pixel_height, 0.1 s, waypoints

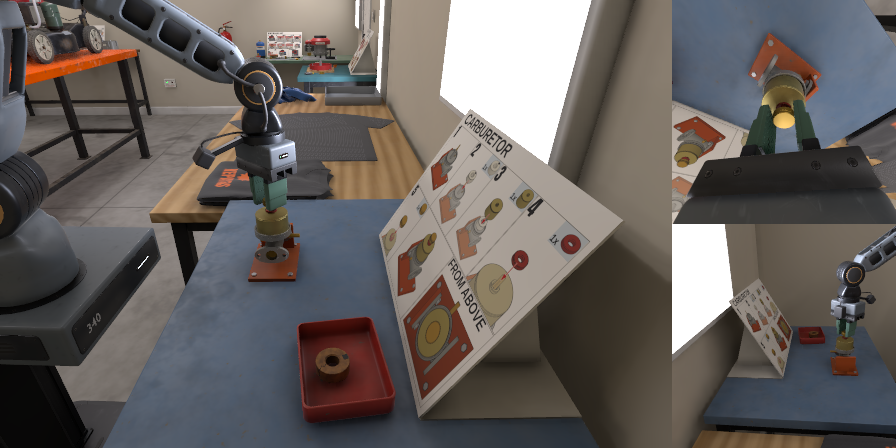R -116 291 622, 1 100 0, -72 1 69, 25. Camera 427, 0 48 88, 100 0 0

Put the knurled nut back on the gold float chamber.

R269197135501579500475
